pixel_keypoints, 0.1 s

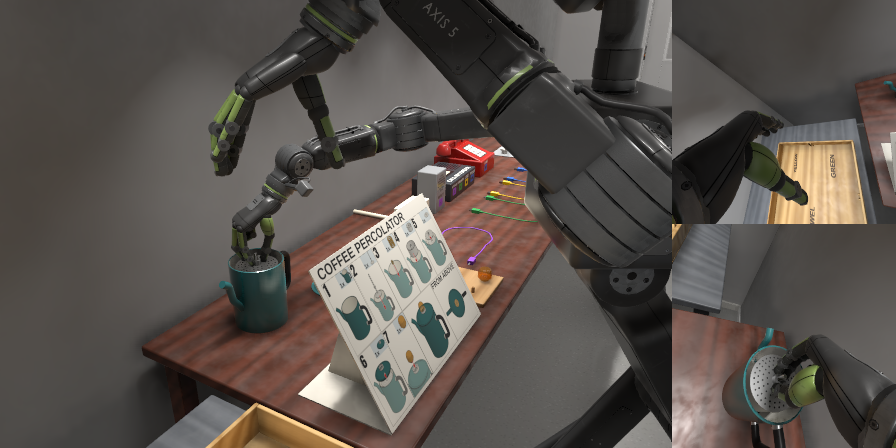R -173 72 1164, 1 92 38, -90 17 -39, 11, tips 15 30 125, 24 57 126, 7 57 125, -10 42 58, -21 41 53. L -58 -70 587, 4 92 38, 100 -1 -7, 96, tips 15 12 123, 21 -106 124, 4 -106 125, -13 -107 122, -28 -104 102. Base. Camera 1441, -3 -92 -38

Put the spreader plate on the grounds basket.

R415465497428540499410546495t500494500i500508500m500509500r500500501l500500500 L436229500 B500500500
